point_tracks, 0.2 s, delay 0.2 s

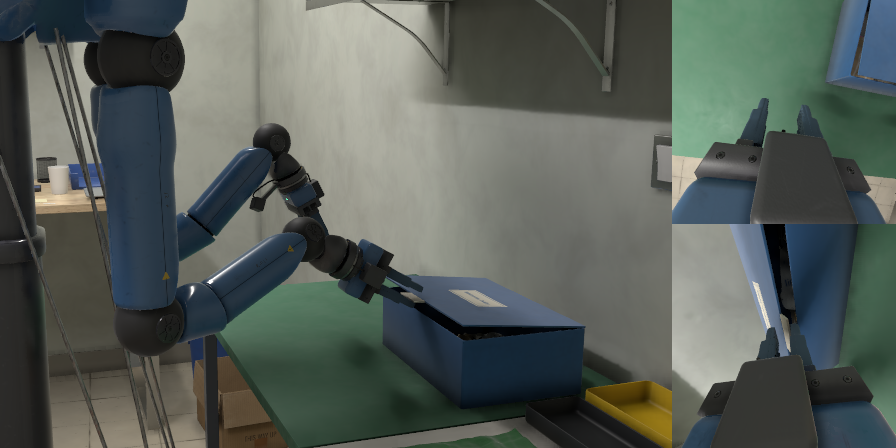R 130 122 1484, 83 43 36, -46 89 0, 20. L -32 29 1738, 42 85 30, 32 17 -93, 43. Base. Camera 1334, 0 -98 -18
0: (353.3, 264.2, 1.441)
1: (414.4, 282.5, 1.484)
2: (403.9, 302.6, 1.484)
10: (293.8, 186.5, 1.703)
11: (324.1, 240.0, 1.709)
12: (314.8, 234.4, 1.768)
base: (0.000, 0.000, 0.000)

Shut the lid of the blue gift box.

0: (351.1, 278.8, 1.444)
1: (412.7, 294.9, 1.487)
2: (402.7, 315.1, 1.488)
10: (293.8, 186.5, 1.703)
11: (324.2, 240.0, 1.709)
12: (314.8, 234.4, 1.768)
